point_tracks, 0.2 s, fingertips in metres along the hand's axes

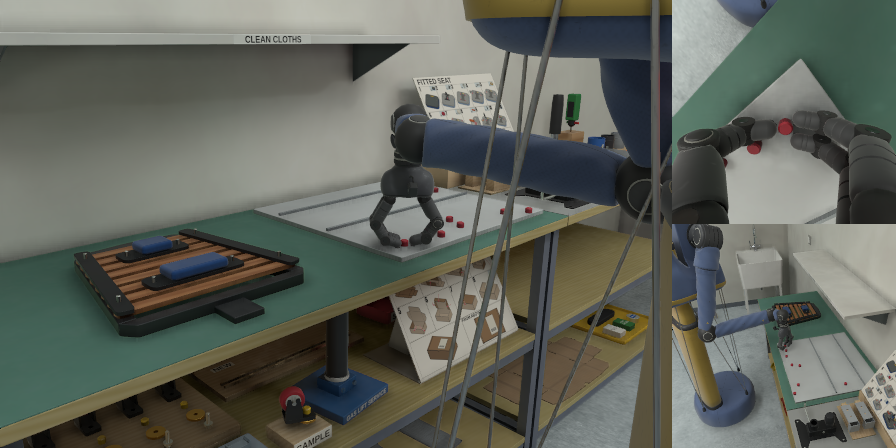R 149 45 1355, -1 96 29, -100 -1 2, 17, tips 0 -20 158, 15 19 160, -15 19 160. Base. Camera 1199, 0 -96 -28
0: (406.0, 189.8, 1.320)
1: (412.5, 243.8, 1.355)
2: (395.3, 243.5, 1.356)
3 thumb: (0.000, -0.020, 0.158)
4 index: (0.015, 0.019, 0.160)
5 middle: (-0.015, 0.019, 0.160)
base: (0.000, 0.000, 0.000)

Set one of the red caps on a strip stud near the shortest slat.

0: (406.3, 190.4, 1.320)
1: (410.7, 244.4, 1.354)
2: (397.8, 244.3, 1.355)
3 thumb: (0.000, -0.015, 0.158)
4 index: (0.015, 0.015, 0.160)
5 middle: (-0.015, 0.014, 0.160)
